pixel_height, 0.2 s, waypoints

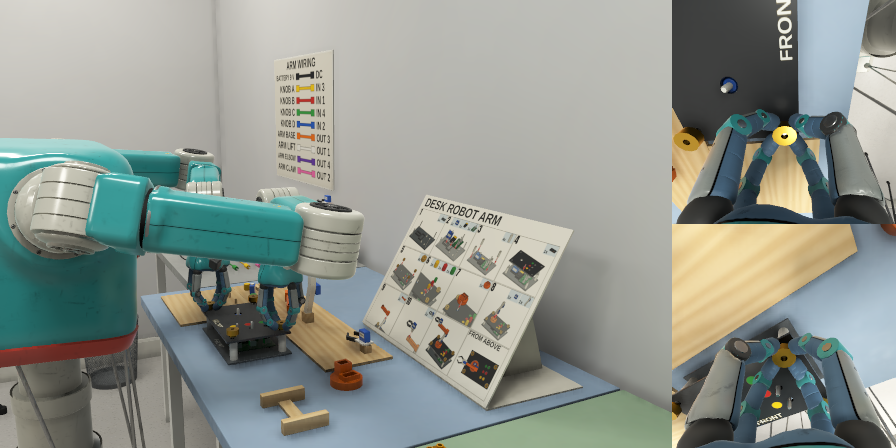R -102 393 1103, 0 100 0, -78 0 -62, 16, tips 0 -15 123, 15 0 122, 0 15 123, -15 0 122. L -256 395 1221, 0 100 0, -41 0 -91, 17, tips 0 16 122, 15 0 122, 0 -15 122, -15 0 122. Base. Camera 450, 0 19 98, 100 1 0

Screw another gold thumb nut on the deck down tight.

R281321058500556500485t500510495i490500495m500487493r512499494 L209302056500556500486t500493496i487500494m500511494r512500494 B500500500
